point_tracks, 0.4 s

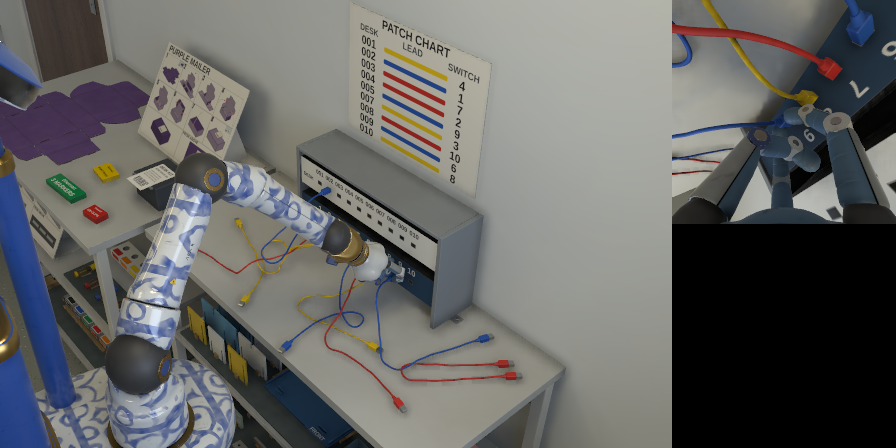R 125 121 1859, 52 38 76, 57 -82 2, 19, tips 0 28 102, 12 2 142, -12 1 142. Base. Camera 1291, 0 -80 -59
0: (363.8, 257.8, 1.767)
1: (385.0, 283.2, 1.858)
2: (394.8, 269.0, 1.859)
3: (0.000, 0.028, 0.102)
4: (0.012, 0.002, 0.142)
5: (-0.012, 0.001, 0.142)
base: (0.000, 0.000, 0.000)

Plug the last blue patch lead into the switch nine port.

0: (364.5, 257.2, 1.774)
1: (389.3, 279.5, 1.863)
2: (395.1, 270.7, 1.863)
4: (-0.002, 0.002, 0.135)
5: (0.002, 0.001, 0.136)
